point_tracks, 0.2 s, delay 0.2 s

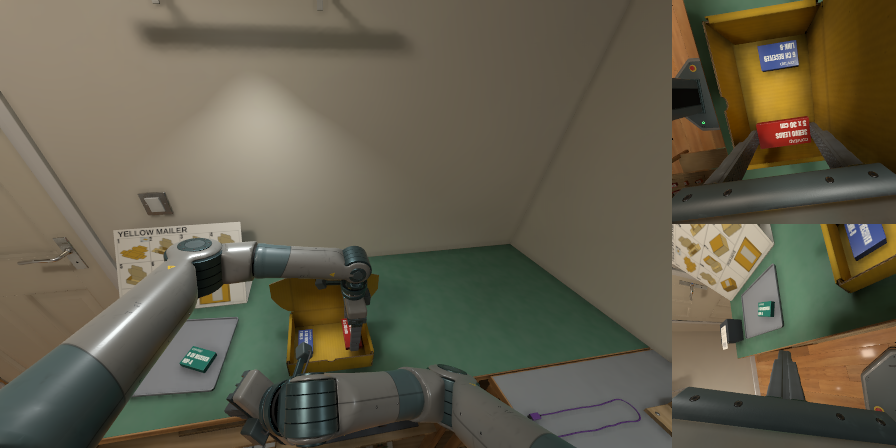R -211 378 462, -68 47 56, 65 74 17, 0. L 45 319 674, 0 86 52, -12 -51 85, 93. Base. Camera 684, 0 -86 -52
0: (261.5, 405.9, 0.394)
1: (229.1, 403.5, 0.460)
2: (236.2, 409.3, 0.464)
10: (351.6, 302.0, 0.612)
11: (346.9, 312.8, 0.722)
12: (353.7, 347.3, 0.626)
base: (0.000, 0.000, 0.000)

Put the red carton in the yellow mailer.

0: (261.5, 405.9, 0.394)
1: (229.1, 403.4, 0.460)
2: (236.1, 409.3, 0.463)
10: (351.1, 311.4, 0.632)
11: (346.9, 321.7, 0.739)
12: (352.9, 353.7, 0.650)
